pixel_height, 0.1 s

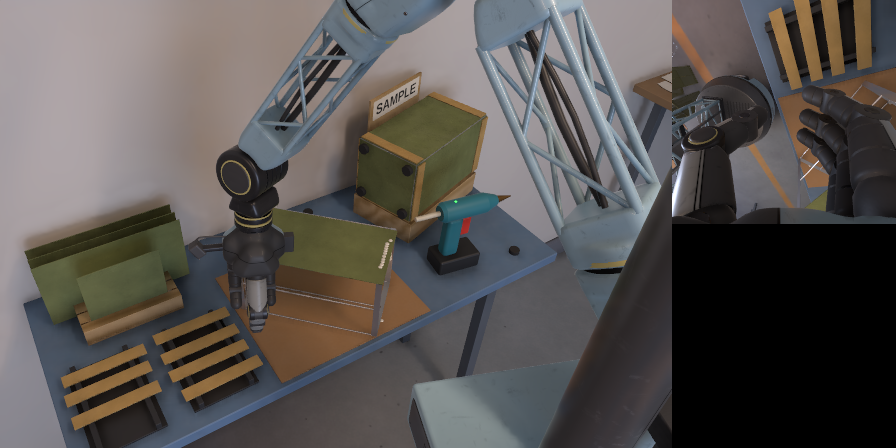R -121 807 705, -4 99 -13, -20 12 97, 38, tips 0 -32 176, 30 29 178, 0 30 178, -30 29 178. Base. Camera 986, 2 65 76, 100 -3 0

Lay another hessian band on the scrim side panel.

R235332138515487492499t500501500i500499500m500500500r500499500 B500500500
